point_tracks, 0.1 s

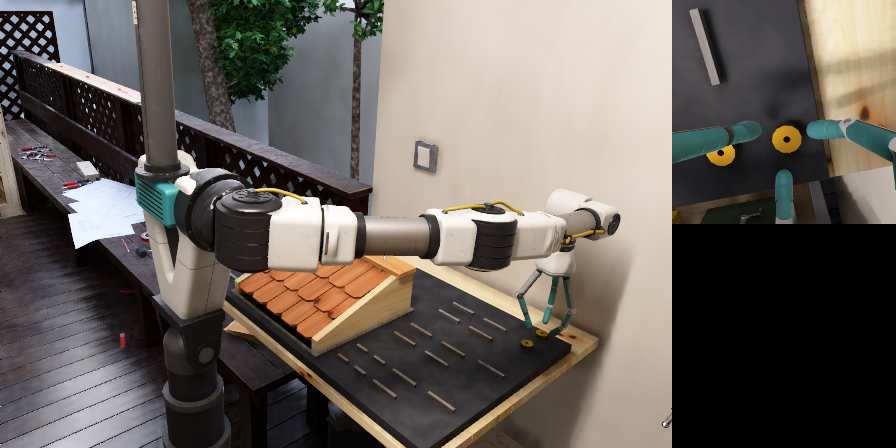R 484 237 1288, -4 92 39, 100 5 -2, 45, tips 0 -29 200, 25 14 200, -25 14 199. Base. Camera 764, 3 -92 -39
0: (551.5, 278.9, 1.241)
1: (527.9, 323.4, 1.288)
2: (555.8, 324.9, 1.287)
3: (0.000, -0.029, 0.200)
4: (0.025, 0.014, 0.200)
5: (-0.025, 0.014, 0.199)
base: (0.000, 0.000, 0.000)

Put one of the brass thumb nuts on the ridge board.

0: (551.0, 282.6, 1.245)
1: (527.8, 326.8, 1.293)
2: (555.9, 328.3, 1.291)
3: (0.000, -0.028, 0.199)
4: (0.025, 0.015, 0.199)
